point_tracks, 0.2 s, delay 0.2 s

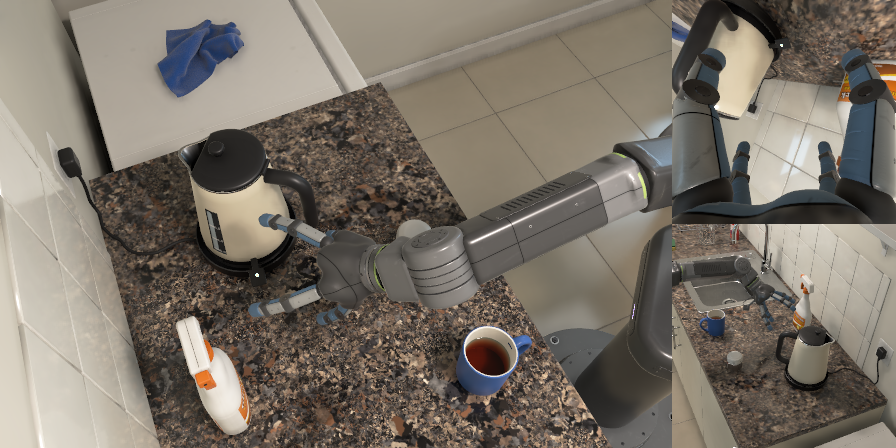R -55 67 895, -69 7 72, -57 55 -60, 150, tips 0 -86 146, 86 0 147, 0 86 147, -86 0 147. Camera 976, -3 -52 -85
0: (356.8, 268.3, 0.809)
1: (330.9, 236.0, 0.946)
2: (257.4, 308.2, 0.844)
3: (0.000, -0.086, 0.146)
4: (0.086, 0.000, 0.147)
5: (0.000, 0.086, 0.147)
6: (-0.086, 0.000, 0.147)

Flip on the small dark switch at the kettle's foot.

done
